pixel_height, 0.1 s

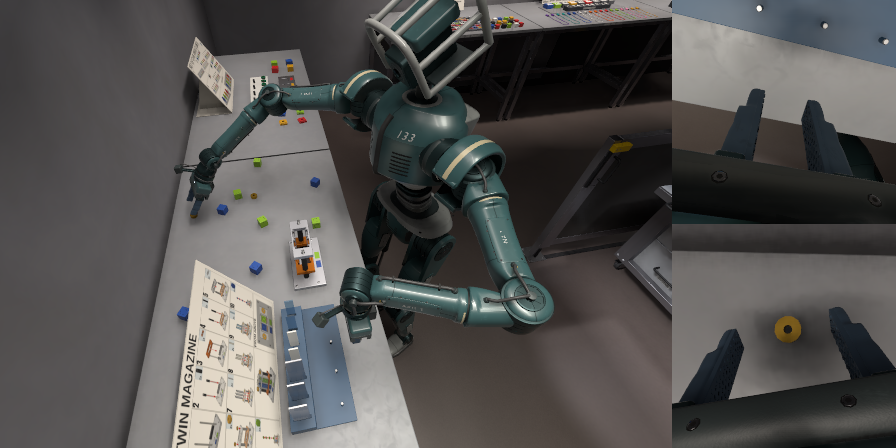R -554 858 881, -52 82 -25, -44 -1 90, 72. L 34 772 344, 0 100 0, -19 0 98, 32. Base. Camera 919, -1 74 67, 100 1 0

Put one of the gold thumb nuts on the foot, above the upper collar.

R191204059500497500500 B500500500
